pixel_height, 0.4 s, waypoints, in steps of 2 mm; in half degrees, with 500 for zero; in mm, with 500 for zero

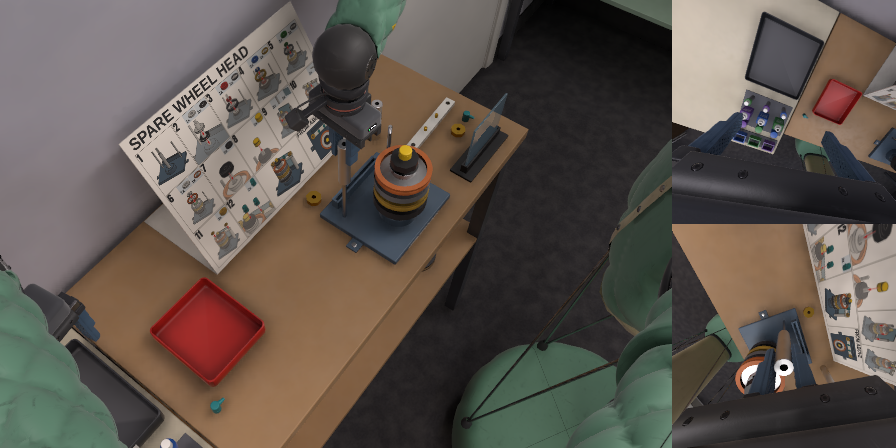R 5 836 671, 0 100 0, -73 0 69, 21. L -331 717 252, 0 100 0, 47 0 88, 110. Camera 1903, -1 84 54, 100 1 0

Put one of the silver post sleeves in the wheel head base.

R343174501500500500479 L054374593
